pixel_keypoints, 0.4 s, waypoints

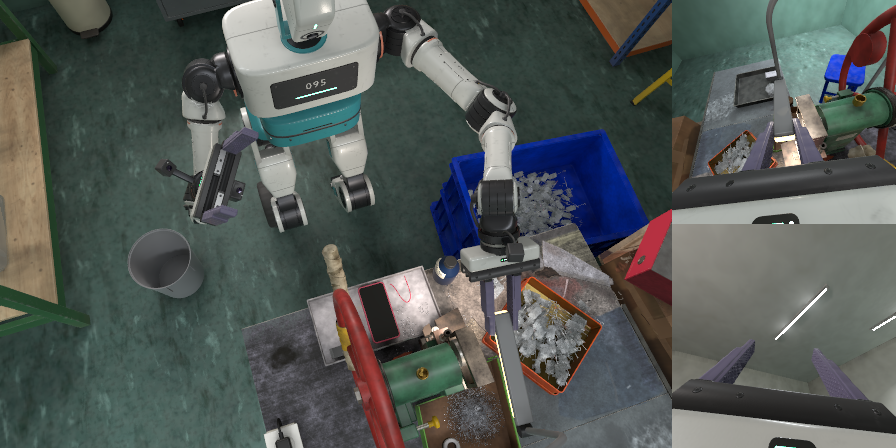R -142 -74 667, 45 -5 -89, -23 96 -17, 106. L 317 192 884, 16 92 37, -98 19 -6, 34. Camera 1258, 0 -36 -93

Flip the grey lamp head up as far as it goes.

R383437500 L673567443667666423692659423
